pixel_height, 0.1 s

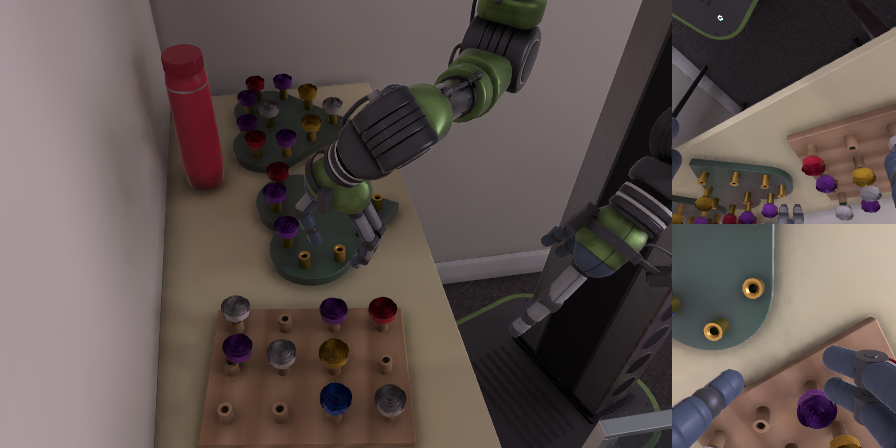R 2 630 582, 0 100 1, 90 0 -44, 51, tips 0 -35 146, 12 33 146, -12 33 147. L 249 578 473, -36 91 21, -51 0 -86, 126, tips 0 75 145, 12 -74 147, -12 -74 147. Base. Camera 744, 0 71 70, 100 0 0

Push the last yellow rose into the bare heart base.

R334281114499500500499t500500500i500500500m500500500 L539281165500500500500 B500500500
